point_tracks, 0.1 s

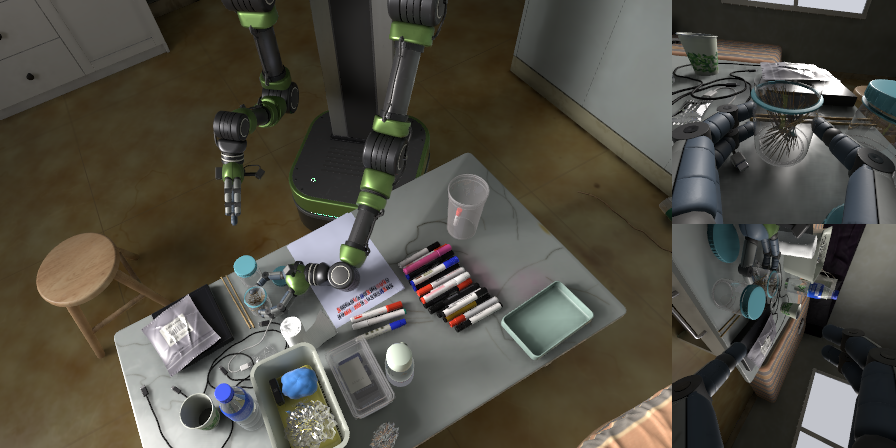R -272 -24 1273, 6 97 -24, 17 -25 -95, 77, tips 0 -48 145, 12 47 147, -12 47 147. L -202 206 1278, -85 52 -6, -47 -70 54, 54, tips 0 36 146, 12 -35 147, -12 -36 147. Camera 1176, -12 -55 -82
0: (232.1, 171.4, 1.302)
1: (233.3, 218.7, 1.319)
2: (232.1, 209.0, 1.226)
3: (0.000, -0.048, 0.145)
4: (0.012, 0.047, 0.147)
5: (-0.012, 0.047, 0.147)
10: (297.8, 276.4, 1.286)
11: (254.1, 289.4, 1.298)
12: (264.8, 311.3, 1.258)
13: (0.000, 0.036, 0.146)
14: (0.012, -0.035, 0.147)
15: (-0.012, -0.036, 0.147)

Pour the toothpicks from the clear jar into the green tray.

0: (232.2, 171.4, 1.302)
1: (233.3, 218.7, 1.319)
2: (232.2, 209.0, 1.226)
3: (0.000, -0.048, 0.146)
10: (297.8, 276.3, 1.286)
11: (255.2, 291.7, 1.294)
12: (263.6, 308.9, 1.263)
13: (0.000, 0.024, 0.143)
14: (0.012, -0.026, 0.145)
15: (-0.012, -0.026, 0.145)
